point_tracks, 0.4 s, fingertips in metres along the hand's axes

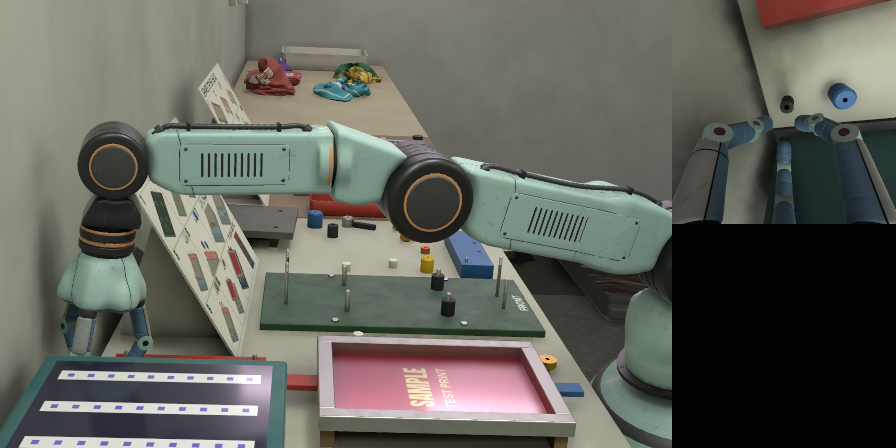R -274 171 1002, -15 96 25, 78 27 -56, 30, tips 0 -23 146, 20 11 147, -20 12 146. Base. Camera 561, 5 -95 -30
0: (103.1, 274.1, 0.972)
1: (80.9, 365.2, 1.016)
2: (108.6, 381.4, 0.988)
3 thumb: (0.000, -0.023, 0.146)
4 index: (0.020, 0.011, 0.147)
5 middle: (-0.020, 0.012, 0.146)
base: (0.000, 0.000, 0.000)

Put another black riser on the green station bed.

0: (104.6, 302.1, 0.986)
1: (81.8, 390.4, 1.031)
2: (109.3, 407.4, 1.002)
3 thumb: (0.000, -0.023, 0.147)
